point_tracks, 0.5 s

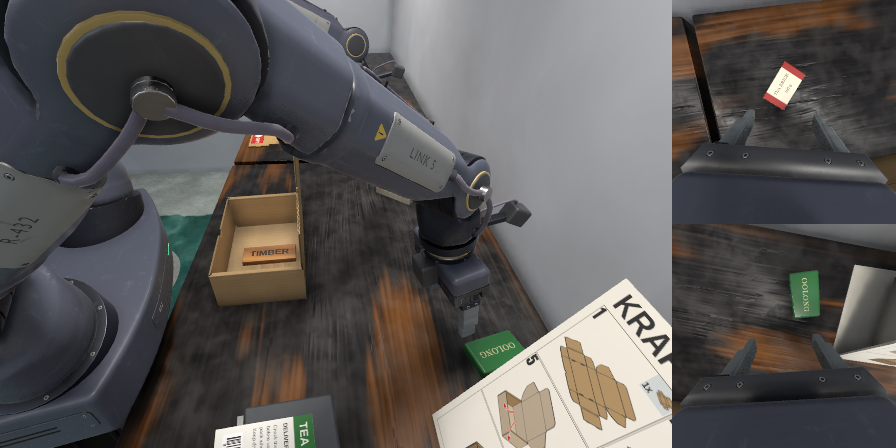R 168 117 536, 22 73 64, 27 59 -76, 80. L 99 -196 879, 32 80 51, -21 58 -79, 83. Base. Camera 1307, -2 -79 -61
0: (447.4, 245.8, 0.458)
1: (432.6, 278.2, 0.574)
2: (467.6, 330.0, 0.498)
10: (361.8, 93.0, 0.818)
11: (373.3, 150.7, 0.839)
12: (378.3, 133.4, 0.920)
base: (0.000, 0.000, 0.000)

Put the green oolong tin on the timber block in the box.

0: (527.5, 276.0, 0.466)
1: (483.7, 306.5, 0.578)
2: (525.8, 362.2, 0.502)
10: (375.3, 118.5, 0.866)
11: (380.9, 173.5, 0.878)
12: (398.7, 156.5, 0.946)
